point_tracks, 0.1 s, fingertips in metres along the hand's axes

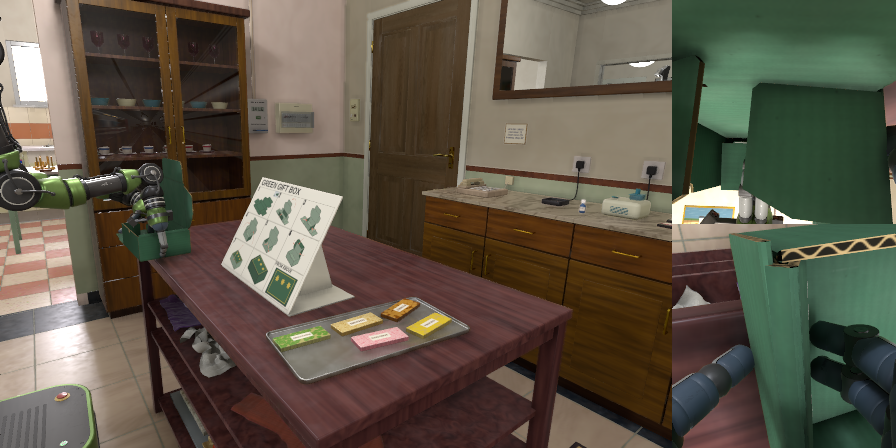R -575 81 1351, -14 86 48, -59 -46 66, 31, tips 0 -26 145, 12 23 146, -12 22 146. L -686 27 1548, 44 77 -45, 83 -16 54, 126, tips 0 65 146, 12 -91 137, -12 -104 128. Base. Camera 431, 1 -97 -24
0: (156.3, 215.6, 1.293)
1: (161.4, 251.7, 1.335)
2: (156.6, 243.8, 1.368)
3 thumb: (0.000, -0.026, 0.145)
4 index: (0.012, 0.023, 0.146)
5 middle: (-0.012, 0.022, 0.146)
10: (144.0, 205.9, 1.602)
11: (171.9, 226.9, 1.588)
12: (130.2, 233.5, 1.509)
13 thumb: (0.000, 0.065, 0.146)
14 index: (0.012, -0.091, 0.137)
15 middle: (-0.012, -0.104, 0.128)
base: (0.000, 0.000, 0.000)

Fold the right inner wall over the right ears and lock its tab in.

0: (156.4, 216.1, 1.294)
1: (161.3, 252.0, 1.335)
2: (156.8, 244.4, 1.368)
3 thumb: (0.000, -0.024, 0.145)
4 index: (0.012, 0.022, 0.146)
5 middle: (-0.012, 0.020, 0.146)
10: (144.0, 206.8, 1.602)
11: (171.5, 228.2, 1.587)
12: (129.7, 234.2, 1.508)
13 thumb: (0.000, 0.054, 0.149)
14 index: (0.012, -0.084, 0.141)
15 middle: (-0.012, -0.103, 0.129)
